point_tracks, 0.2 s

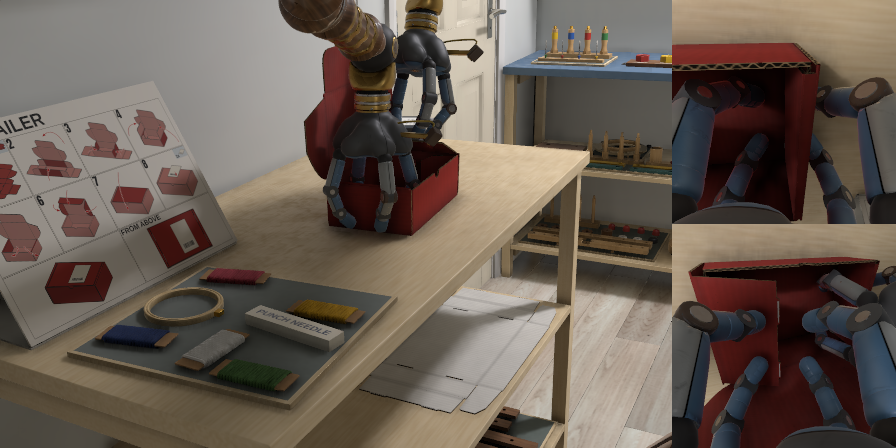R 132 -171 1509, -12 99 0, -94 -11 -33, 60, tips 0 -40 179, 40 0 179, 0 39 179, -40 0 179. L 62 -14 1415, 1 97 26, 31 24 -92, 61, tips 0 40 179, 41 0 179, -1 -41 179, -39 0 179. Base. Camera 485, -5 -94 -33
0: (415.4, 63.7, 1.510)
1: (427.1, 132.4, 1.523)
2: (387.4, 125.7, 1.496)
3: (0.000, -0.040, 0.179)
4: (0.040, 0.000, 0.179)
5: (0.000, 0.039, 0.179)
6: (-0.040, 0.000, 0.179)
10: (371.2, 145.3, 1.384)
11: (379.7, 220.6, 1.378)
12: (363.0, 209.5, 1.452)
13: (0.000, 0.040, 0.179)
14: (0.041, 0.000, 0.179)
15: (-0.001, -0.041, 0.179)
16: (-0.039, 0.000, 0.179)
base: (0.000, 0.000, 0.000)

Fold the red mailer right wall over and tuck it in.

0: (413.4, 76.7, 1.508)
1: (425.0, 145.3, 1.521)
2: (385.4, 138.8, 1.495)
3: (0.000, -0.040, 0.178)
5: (0.000, 0.040, 0.179)
10: (372.8, 150.4, 1.388)
11: (381.0, 225.9, 1.378)
12: (363.2, 214.4, 1.457)
13: (0.000, 0.039, 0.179)
14: (0.051, -0.004, 0.183)
15: (0.004, -0.046, 0.181)
16: (-0.039, 0.000, 0.178)
